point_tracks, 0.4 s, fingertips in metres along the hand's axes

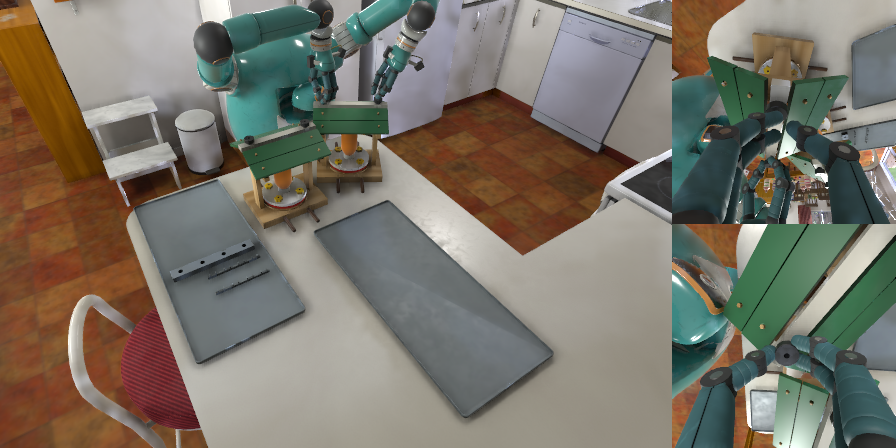R -41 -384 1288, 0 73 69, 63 53 -57, 15, tips 0 -16 145, 12 16 146, -12 17 146. L 126 -388 1266, -41 68 61, 8 69 -72, 4, tips 0 11 146, 12 -9 146, -12 -10 146. Base. Camera 874, 0 -72 -69
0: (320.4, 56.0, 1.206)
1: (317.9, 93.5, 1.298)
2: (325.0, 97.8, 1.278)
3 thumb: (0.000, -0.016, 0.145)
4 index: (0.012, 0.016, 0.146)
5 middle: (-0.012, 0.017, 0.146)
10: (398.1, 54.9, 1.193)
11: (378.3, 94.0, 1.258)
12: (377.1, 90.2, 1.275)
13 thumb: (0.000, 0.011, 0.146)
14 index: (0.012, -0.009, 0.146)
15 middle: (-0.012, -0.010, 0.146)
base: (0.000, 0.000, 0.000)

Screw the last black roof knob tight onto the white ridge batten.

0: (321.1, 56.4, 1.207)
1: (322.3, 94.4, 1.297)
2: (321.8, 97.6, 1.282)
3 thumb: (0.000, 0.006, 0.134)
4 index: (0.012, -0.002, 0.139)
5 middle: (-0.012, -0.002, 0.138)
10: (398.3, 55.9, 1.195)
11: (378.6, 95.0, 1.259)
12: (377.2, 91.0, 1.277)
13 thumb: (0.000, 0.011, 0.145)
14 index: (0.012, -0.013, 0.148)
